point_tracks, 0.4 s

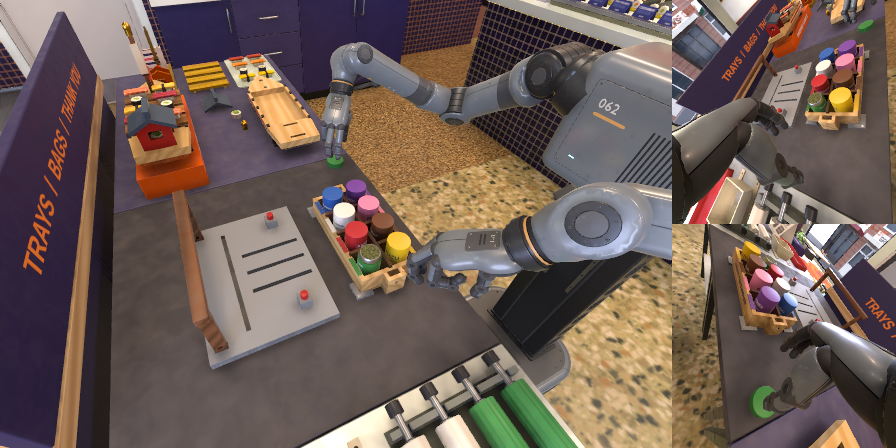R 10 -225 942, -1 69 72, -32 68 -66, 73, tips 17 2 124, 28 92 125, 6 91 125, -13 40 66. L 174 87 509, -1 69 73, 93 28 -25, 68, tips 16 -4 124, 27 -88 125, 6 -89 124, -13 -40 66. Base. Camera 620, 1 -69 -73
0: (339.1, 104.6, 0.856)
1: (343.2, 136.2, 0.973)
2: (333.1, 153.3, 0.911)
3: (0.017, 0.002, 0.124)
4: (0.028, 0.092, 0.125)
5: (0.006, 0.091, 0.125)
6: (-0.013, 0.040, 0.066)
10: (471.4, 227.1, 0.421)
11: (476.5, 288.9, 0.498)
12: (419.0, 270.5, 0.520)
13: (0.016, -0.004, 0.124)
14: (0.027, -0.088, 0.125)
15: (0.006, -0.089, 0.124)
16: (-0.013, -0.040, 0.066)
base: (0.000, 0.000, 0.000)

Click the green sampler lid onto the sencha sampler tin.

0: (334.9, 113.9, 0.905)
1: (339.2, 142.7, 1.023)
2: (329.3, 159.5, 0.961)
3: (0.017, 0.001, 0.124)
4: (0.027, 0.092, 0.125)
5: (0.006, 0.092, 0.125)
6: (-0.013, 0.041, 0.066)
10: (471.2, 227.2, 0.421)
11: (476.5, 289.0, 0.497)
12: (418.9, 270.6, 0.520)
14: (0.027, -0.089, 0.125)
